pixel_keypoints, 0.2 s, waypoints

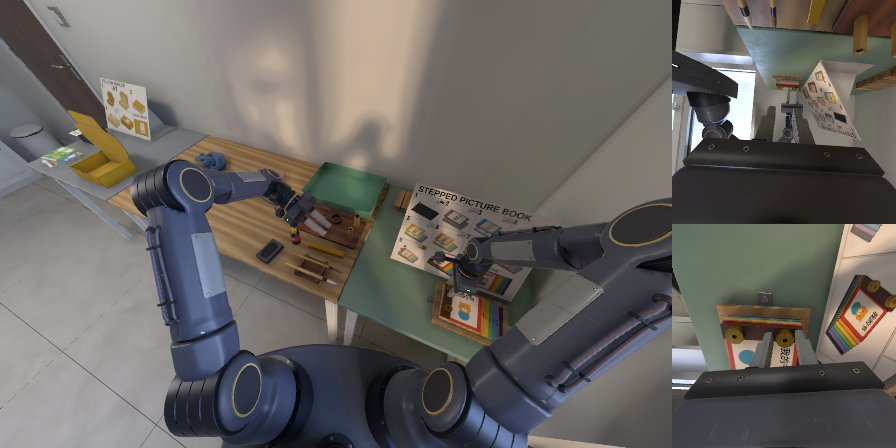R 378 210 733, 0 65 76, 28 -73 62, 31. L -36 13 712, 78 61 14, 44 -69 57, 24. Base. Head 4 50. Camera 1519, 0 -64 -77

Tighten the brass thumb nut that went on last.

R630569498618605499610584500 B500500500
